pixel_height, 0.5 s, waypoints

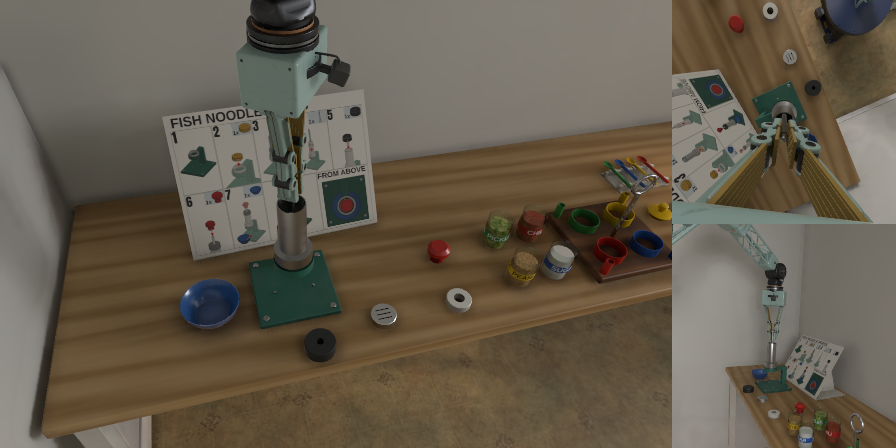R -56 510 600, 0 100 0, -30 0 -95, 10. Camera 802, 2 70 71, 100 -3 0

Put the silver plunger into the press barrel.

R290187284500500500525
